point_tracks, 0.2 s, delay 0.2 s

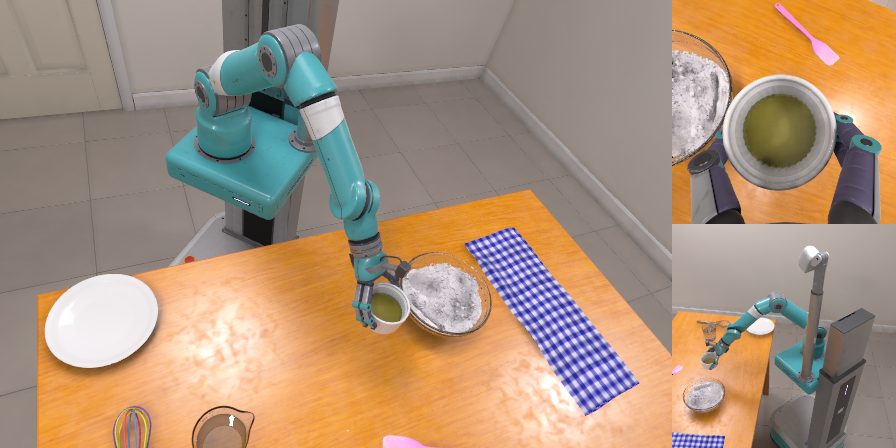R 89 163 846, 25 90 34, -66 42 -62, 79, tips 0 -51 123, 10 42 123, -10 43 123. Camera 1620, 16 -63 -76
0: (367.2, 252.8, 0.804)
1: (396.5, 294.5, 0.876)
2: (365.4, 322.6, 0.815)
3: (0.000, -0.051, 0.123)
4: (0.010, 0.042, 0.123)
5: (-0.010, 0.043, 0.123)

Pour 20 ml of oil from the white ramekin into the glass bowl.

0: (396.9, 247.9, 0.816)
1: (417.5, 287.5, 0.895)
2: (405.5, 314.2, 0.830)
3: (0.000, -0.014, 0.121)
4: (0.010, 0.006, 0.115)
5: (-0.010, 0.007, 0.116)
